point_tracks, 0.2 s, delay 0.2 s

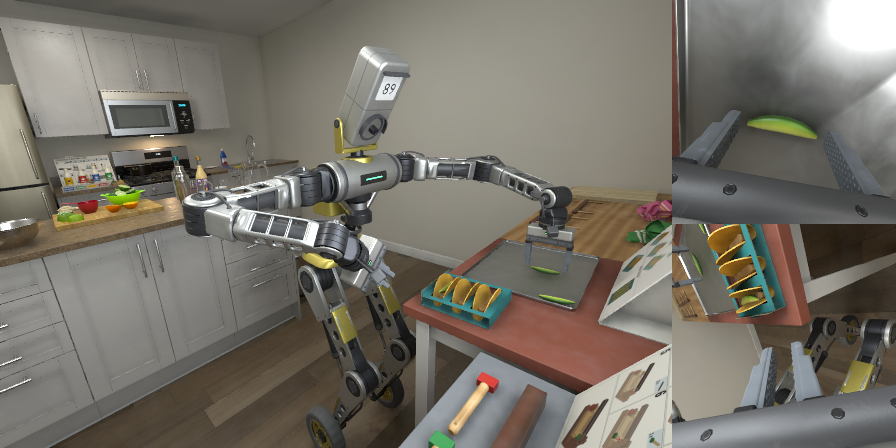R 120 130 749, 62 47 63, -47 86 -18, 17. L 638 124 953, 6 95 29, -71 -16 69, 87. Base. Camera 468, -6 -95 -29
0: (356.5, 257.4, 0.674)
1: (388.8, 270.4, 0.753)
2: (382.0, 284.4, 0.746)
10: (550.2, 226.1, 0.918)
11: (525.1, 259.4, 0.990)
12: (566.1, 268.3, 0.916)
base: (0.000, 0.000, 0.000)

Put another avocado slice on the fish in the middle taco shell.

0: (356.5, 257.4, 0.674)
1: (388.8, 270.4, 0.753)
2: (381.9, 284.3, 0.746)
10: (549.4, 230.2, 0.922)
11: (524.5, 263.1, 0.994)
12: (565.3, 272.2, 0.920)
